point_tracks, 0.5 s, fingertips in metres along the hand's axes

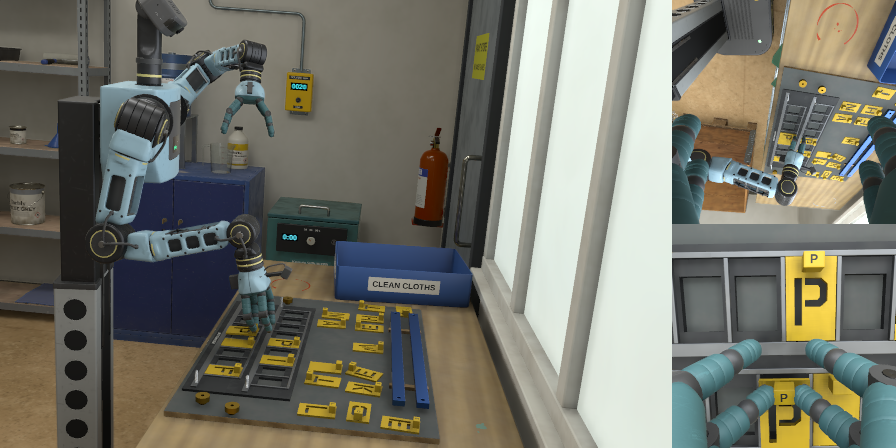R -169 228 1573, 17 96 21, -8 22 -97, 30, tips 19 -23 131, 19 23 131, -19 14 129, -19 -14 129. L -247 -265 1924, -4 99 -11, 99 5 12, 112, tips 19 66 131, 19 -66 131, -19 -66 131, -19 66 131. Base. Camera 652, 7 -97 -23
0: (251.1, 272.9, 1.548)
1: (263.1, 318.7, 1.597)
2: (259.2, 326.6, 1.549)
3 thumb: (0.019, -0.023, 0.131)
4 index: (0.019, 0.023, 0.131)
5 middle: (-0.019, 0.014, 0.129)
6 ring: (-0.019, -0.014, 0.129)
10: (249.2, 86.9, 1.938)
11: (270.5, 130.0, 1.932)
12: (223.1, 126.8, 1.916)
13 thumb: (0.019, 0.066, 0.131)
14 index: (0.019, -0.066, 0.131)
15 middle: (-0.019, -0.066, 0.131)
16 ring: (-0.019, 0.066, 0.131)
base: (0.000, 0.000, 0.000)

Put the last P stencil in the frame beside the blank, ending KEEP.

0: (252.9, 276.8, 1.550)
1: (263.4, 322.5, 1.600)
2: (259.5, 330.6, 1.551)
3 thumb: (0.019, -0.023, 0.132)
5 middle: (-0.019, 0.001, 0.124)
6 ring: (-0.019, -0.001, 0.124)
10: (249.2, 86.9, 1.938)
11: (270.4, 130.0, 1.932)
12: (223.1, 126.8, 1.917)
